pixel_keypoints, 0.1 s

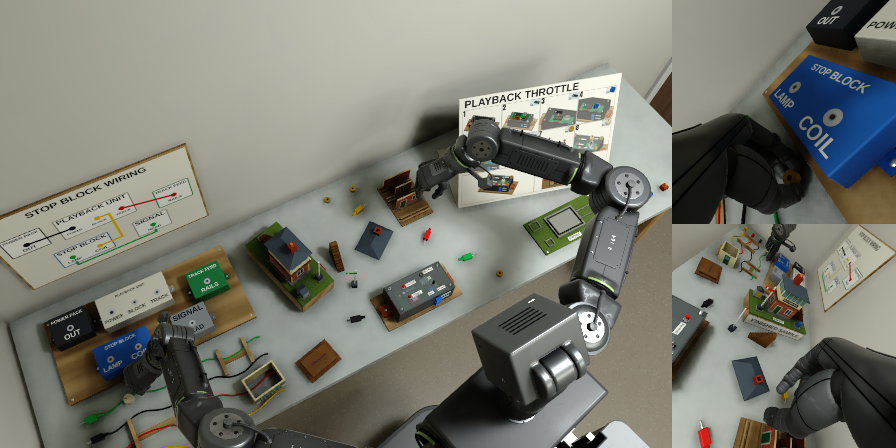R 213 -64 1433, 0 49 87, -99 14 -8, 8, tips 13 25 104, 13 54 105, 5 36 63, -8 34 56, -17 33 50. L -425 346 1394, -1 49 87, 91 -35 21, 10, tips 13 -25 105, 21 -47 105, 6 -48 105, -8 -34 55, -18 -33 50. Base. Camera 2256, 2 -49 -87

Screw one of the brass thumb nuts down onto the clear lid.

R598413500598456500584459500t500500500i500500500m500500500r500500499l500500499 L297705500316725499307731501t500497499i499501499m500501499r500501499l499500500
